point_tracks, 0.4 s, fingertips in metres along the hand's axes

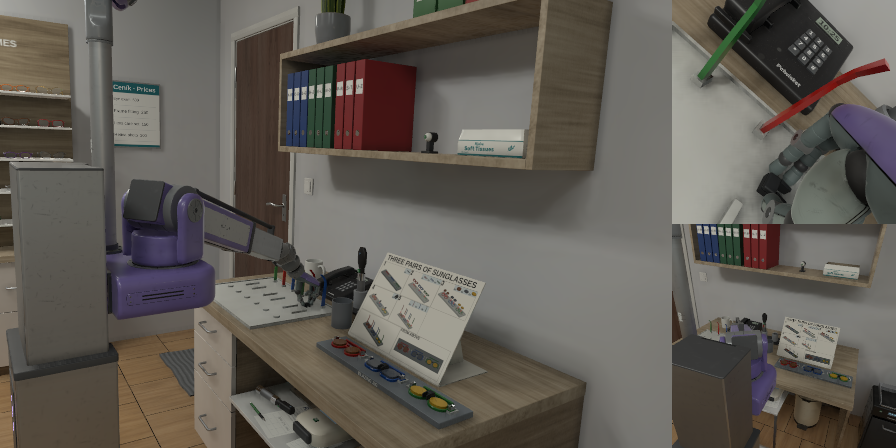R -111 295 1936, -4 99 16, 80 -6 59, 17, tips 16 33 120, 23 65 123, 6 64 121, -9 30 75, -17 31 65. Base. Camera 618, 4 -99 -15
0: (306.6, 270.3, 1.917)
1: (301.5, 302.0, 1.925)
2: (309.7, 300.5, 1.947)
3 thumb: (0.016, 0.033, 0.120)
4 index: (0.023, 0.065, 0.123)
5 middle: (0.006, 0.064, 0.121)
6 ring: (-0.009, 0.030, 0.075)
7 little: (-0.017, 0.031, 0.065)
base: (0.000, 0.000, 0.000)

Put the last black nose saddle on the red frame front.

0: (306.2, 270.3, 1.917)
1: (299.9, 302.3, 1.922)
2: (310.5, 300.4, 1.950)
3 thumb: (0.015, 0.026, 0.122)
4 index: (0.024, 0.069, 0.123)
5 middle: (0.006, 0.069, 0.123)
6 ring: (-0.009, 0.032, 0.078)
7 little: (-0.017, 0.032, 0.070)
